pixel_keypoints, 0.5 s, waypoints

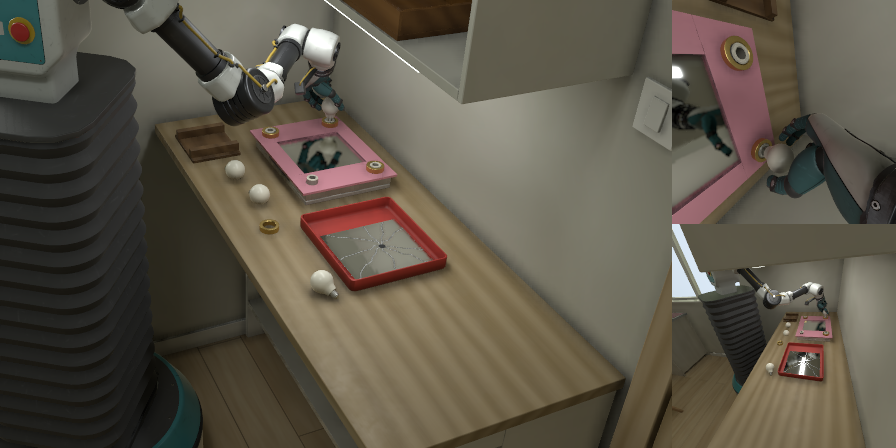R -16 -294 2143, 49 56 67, -71 -18 68, 56, tips 15 11 125, 24 82 125, 6 82 126, -10 41 61, -22 40 55. Base. Camera 1033, 6 -83 -55

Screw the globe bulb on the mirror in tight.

R476256511501322499486319500t500500500i500501500m500500500r500500504l501499504 B500500500
